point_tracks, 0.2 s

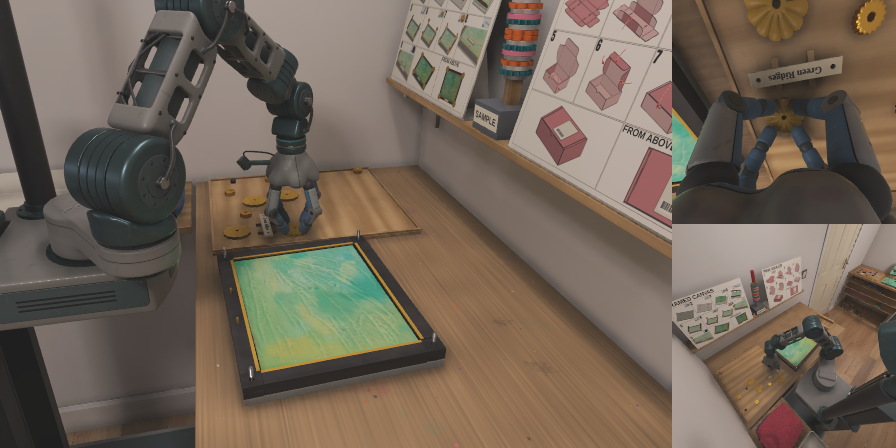R -89 -4 1128, 0 90 44, 67 -33 67, 37, tips 0 -27 156, 28 0 156, 0 29 156, -28 0 156. Base. Camera 520, 1 -90 -44
0: (291.2, 167.7, 1.076)
1: (283.5, 225.4, 1.109)
2: (302.6, 216.8, 1.147)
3: (0.000, -0.027, 0.156)
4: (0.028, 0.000, 0.156)
5: (0.000, 0.029, 0.156)
6: (-0.028, 0.000, 0.156)
base: (0.000, 0.000, 0.000)

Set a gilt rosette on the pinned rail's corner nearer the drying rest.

0: (291.0, 161.1, 1.070)
1: (285.9, 218.2, 1.108)
2: (300.0, 212.0, 1.136)
3: (0.000, -0.020, 0.154)
4: (0.017, 0.000, 0.152)
5: (0.000, 0.017, 0.152)
6: (-0.016, 0.000, 0.152)
